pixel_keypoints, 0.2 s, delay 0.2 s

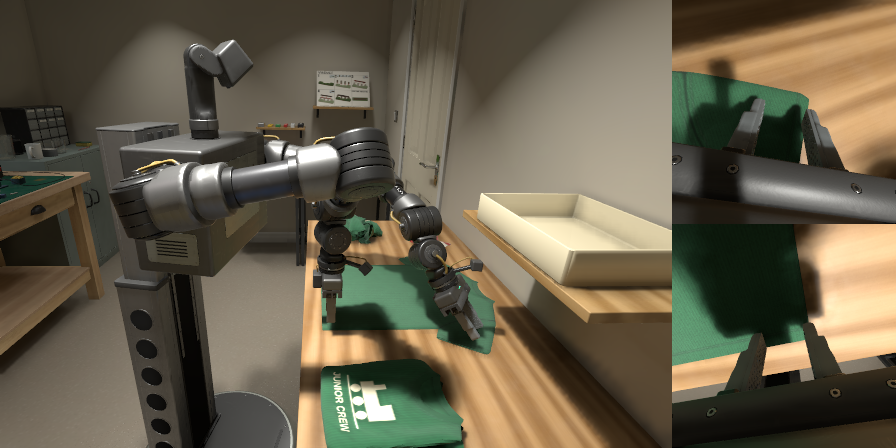R -14 223 934, -3 94 34, 6 34 -94, 40. L 331 248 876, 54 84 -3, -48 29 -83, 40. Base. Camera 566, 2 -94 -34

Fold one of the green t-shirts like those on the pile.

R495569502 L610594502 B500500500
